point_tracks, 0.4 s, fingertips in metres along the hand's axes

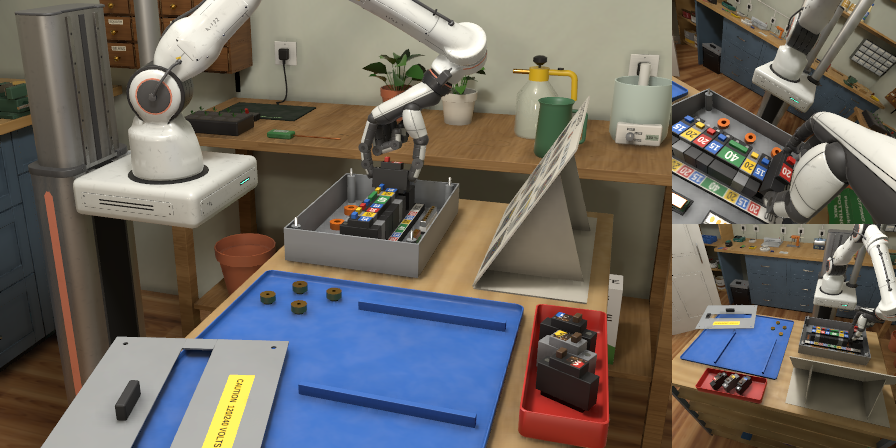R 117 -112 1635, -4 97 23, -94 -11 32, 46, tips 22 20 177, 22 110 178, 9 64 89, -14 61 79, -31 59 72. Base. Camera 599, -2 -93 -36
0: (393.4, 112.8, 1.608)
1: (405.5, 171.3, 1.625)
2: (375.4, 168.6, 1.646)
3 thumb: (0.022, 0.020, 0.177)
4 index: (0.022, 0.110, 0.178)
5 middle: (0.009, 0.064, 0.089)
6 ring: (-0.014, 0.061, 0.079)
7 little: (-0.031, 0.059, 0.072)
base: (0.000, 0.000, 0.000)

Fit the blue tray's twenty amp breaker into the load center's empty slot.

0: (388.6, 115.4, 1.594)
1: (400.9, 172.6, 1.623)
2: (377.6, 171.2, 1.640)
3 thumb: (0.025, 0.056, 0.169)
4 index: (0.025, 0.074, 0.170)
6 ring: (-0.014, 0.062, 0.079)
7 little: (-0.030, 0.059, 0.072)
